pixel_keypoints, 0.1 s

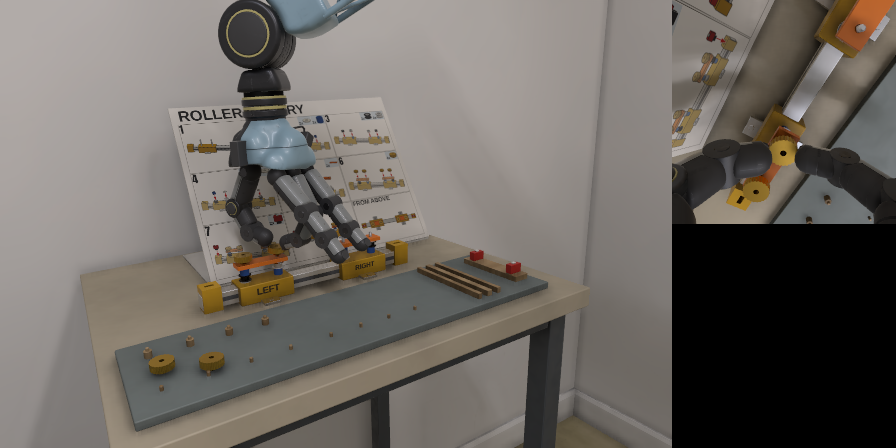R -84 29 689, 5 97 25, 84 9 -54, 17, tips 0 -22 159, 30 122 160, 0 19 161, -30 125 157. Camera 272, -5 -97 -26

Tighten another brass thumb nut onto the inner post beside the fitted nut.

R434404500437528498444533501t500503497i500498502m500493496r500494505
